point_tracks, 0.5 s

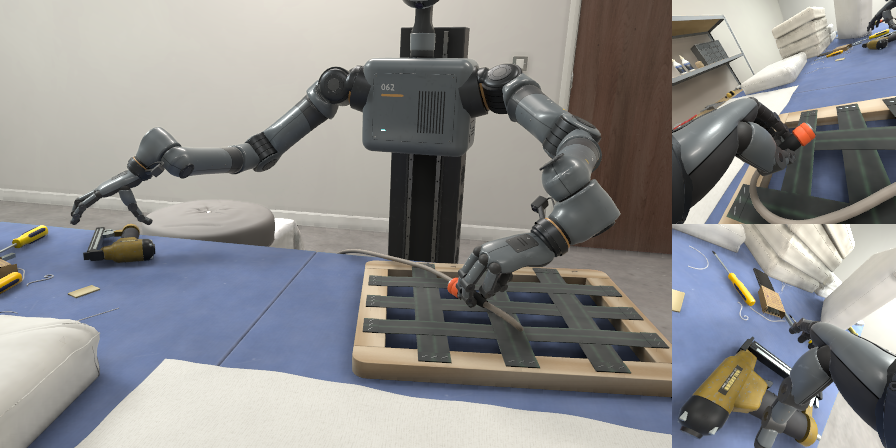R -535 1 1372, -11 96 27, -95 -3 -30, 96, tips 16 -35 108, 32 128 108, 6 127 111, -20 125 108. L 229 117 945, -35 83 43, 88 14 46, 11, tips 18 -33 123, 25 -64 125, 6 -57 125, -14 -43 56. Camera 481, 1 -96 -29
0: (111.5, 174.4, 1.340)
1: (136.8, 224.2, 1.390)
2: (84.8, 223.0, 1.355)
3: (0.016, -0.035, 0.108)
4: (0.032, 0.128, 0.108)
5: (0.006, 0.127, 0.111)
6: (-0.020, 0.125, 0.108)
10: (509.3, 234.1, 0.894)
11: (481.3, 295.0, 0.952)
12: (466.8, 293.4, 0.938)
13: (0.018, -0.033, 0.123)
14: (0.025, -0.064, 0.125)
15: (0.006, -0.057, 0.125)
16: (-0.014, -0.043, 0.056)

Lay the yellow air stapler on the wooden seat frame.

0: (112.1, 179.6, 1.348)
1: (137.2, 228.9, 1.398)
2: (85.5, 227.8, 1.362)
3: (0.017, -0.031, 0.112)
4: (0.031, 0.123, 0.112)
5: (0.006, 0.126, 0.112)
6: (-0.020, 0.123, 0.111)
10: (509.4, 234.5, 0.894)
11: (479.0, 295.1, 0.949)
12: (469.6, 294.1, 0.940)
13: (0.016, -0.064, 0.108)
14: (0.023, -0.043, 0.117)
15: (0.006, -0.042, 0.115)
16: (-0.013, -0.043, 0.056)
